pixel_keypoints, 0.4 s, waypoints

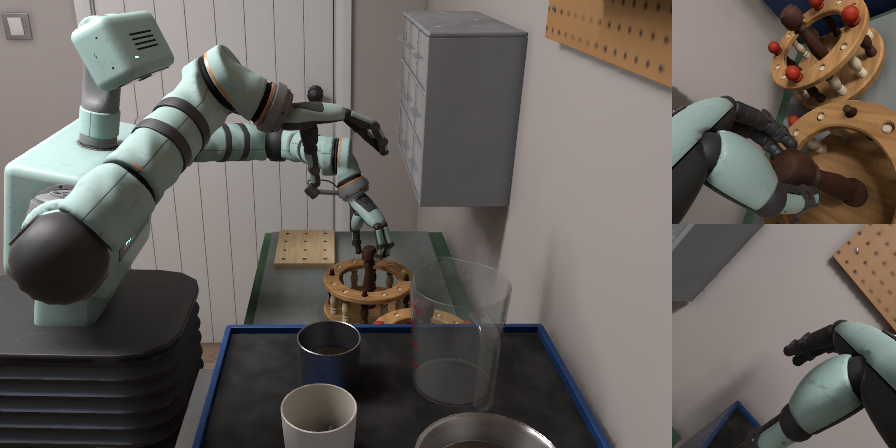R 16 -82 872, 43 80 43, 89 -47 -2, 81, tips 13 -10 103, 18 89 104, 3 90 105. L 67 56 1285, -1 92 40, -77 -26 59, 35, tips 14 -14 105, 20 -62 105, 5 -63 105. Base. Camera 710, 0 -92 -39

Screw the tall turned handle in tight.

R472292500478435500543384500t500500500i500500500m500500500 L535457501521543484545540516t498495500i500503500m501503500 B500500500
